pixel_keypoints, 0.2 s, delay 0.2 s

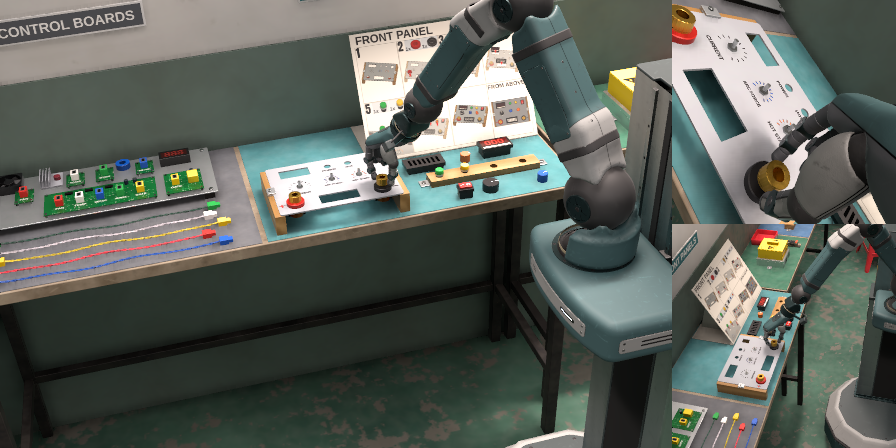R 100 -100 1993, 6 83 55, -62 -40 68, 15, tips 10 27 124, 20 69 125, 7 45 69. Base. Camera 1117, -6 -83 -56

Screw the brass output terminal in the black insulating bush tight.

R544354500549431502542426497t495515499i507485498m500500499 B500500500
